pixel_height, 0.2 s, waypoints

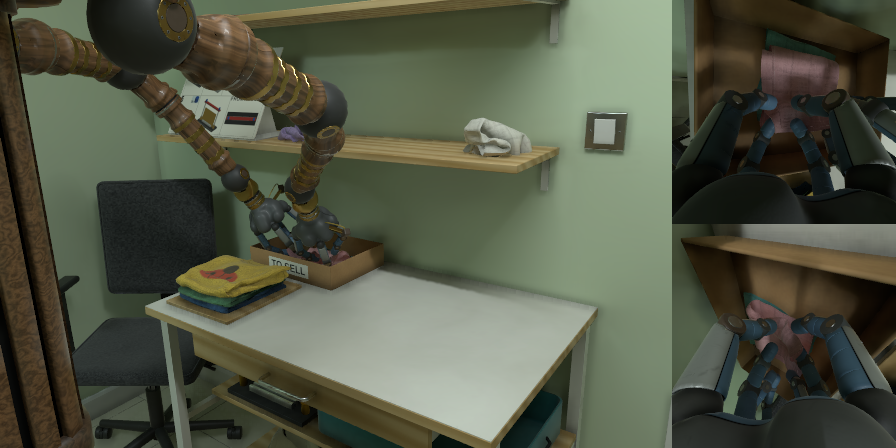R -55 554 1608, 18 83 53, -96 27 -10, 35, tips 0 -28 179, 27 0 179, 0 27 179, -27 0 179. L -150 549 1681, 54 82 22, 81 -57 15, 35, tips 0 28 179, 27 0 179, 0 -27 179, -27 0 179. Base. Camera 617, -1 28 96, 100 4 0

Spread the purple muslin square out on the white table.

R323250071500500500499t500500500i501500500m500500500r500500500 L291242077501500499501t500500500i501500500m500499500r499500500 B500500500
